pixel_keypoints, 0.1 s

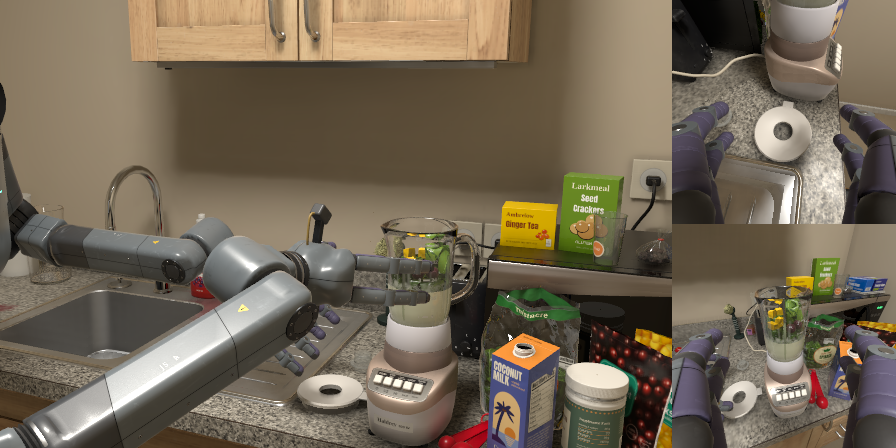R 53 71 1005, 61 3 79, 78 13 -61, 151, tips 22 -87 176, 22 87 176, -22 87 176, -22 -87 176. L -38 212 1217, 75 67 -2, -22 22 -95, 141, tips 22 81 176, 22 -80 176, -22 -80 176, -22 80 176. Camera 594, 0 -97 -22

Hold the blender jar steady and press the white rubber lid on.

R484572500i500500500m500500500r500500500 L430612500466706498489653502t500500501i500500500m500500500r500500500
